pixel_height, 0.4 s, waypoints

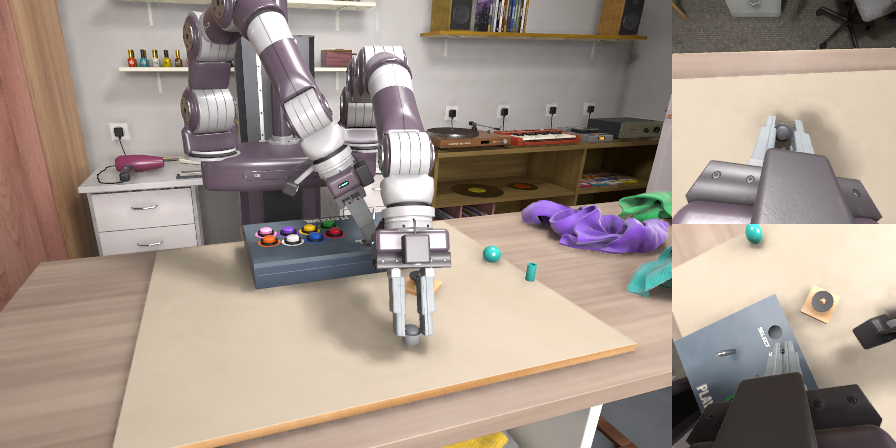R 61 268 699, 47 88 1, 4 -1 -100, 4. L 99 313 474, 2 89 -45, -100 0 -5, 24. Base. Camera 353, 0 34 94, 100 0 0

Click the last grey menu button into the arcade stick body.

R368229085502500501503 L412324040500500500476 B500500500
